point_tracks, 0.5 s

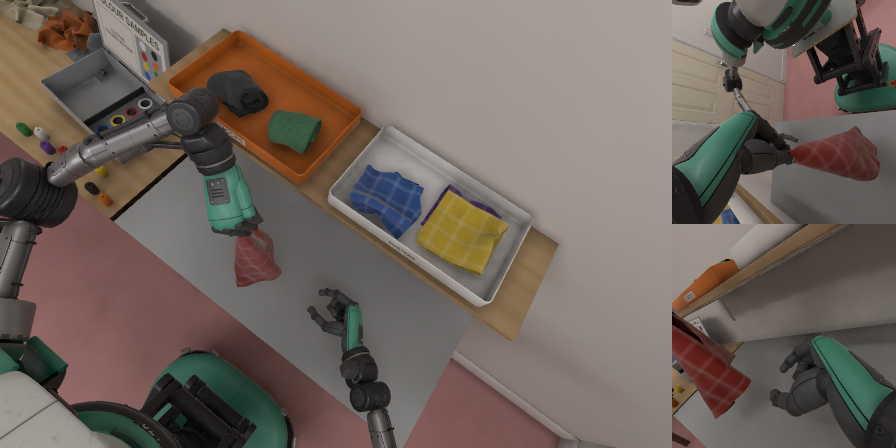R -39 176 808, -79 -32 52, 52 -80 31, 16, tips 15 25 124, 16 68 126, 6 43 74, -10 40 66, -21 39 59. L -163 1 653, 23 30 93, -4 -95 31, 0, tips 14 -44 125, 16 -58 127, 6 -46 63, -10 -43 56, -22 -42 51. Base. Camera 978, 11 -39 -91
0: (362.1, 326.2, 0.745)
1: (313.4, 308.2, 0.802)
2: (322.0, 294.4, 0.813)
3: (0.015, 0.025, 0.124)
4: (0.016, 0.068, 0.126)
5: (0.006, 0.043, 0.074)
6: (-0.010, 0.040, 0.066)
7: (-0.021, 0.039, 0.059)
10: (207.9, 199.8, 0.542)
11: (245.2, 218.2, 0.656)
12: (244.7, 228.6, 0.650)
13: (0.014, -0.044, 0.125)
14: (0.016, -0.058, 0.127)
15: (0.006, -0.046, 0.063)
16: (-0.010, -0.043, 0.056)
17: (-0.022, -0.042, 0.051)
base: (0.000, 0.000, 0.000)

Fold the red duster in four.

0: (362.0, 326.2, 0.746)
1: (313.3, 308.2, 0.803)
2: (321.8, 294.5, 0.814)
4: (0.015, 0.068, 0.126)
6: (-0.010, 0.041, 0.065)
10: (196.0, 198.0, 0.553)
11: (245.6, 219.7, 0.658)
12: (242.0, 230.2, 0.653)
13: (0.019, -0.077, 0.110)
14: (0.023, -0.024, 0.111)
15: (0.006, -0.046, 0.062)
16: (-0.010, -0.044, 0.056)
